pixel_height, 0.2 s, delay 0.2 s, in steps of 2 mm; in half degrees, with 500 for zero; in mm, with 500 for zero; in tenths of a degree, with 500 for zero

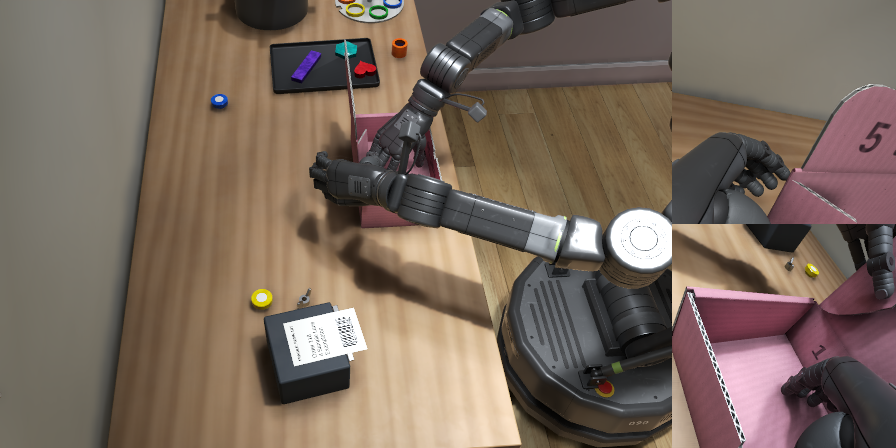R 130 1020 943, -1 100 -1, -75 -2 -66, 91, tips 15 -6 125, 21 97 127, 4 105 125, -12 101 121, -28 99 105. L 19 895 864, -6 50 87, 100 0 7, 66, tips 16 -4 125, 21 -85 125, 4 -84 125, -13 -85 122, -28 -87 109. Base. Camera 1836, 0 78 63, 100 0 0

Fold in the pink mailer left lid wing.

R401177401501500498482t501515502i500495501m500494501r500500500l500501499 L337156469500499500494t502493500i500500500m500500500r500500500l500500500 B500500500
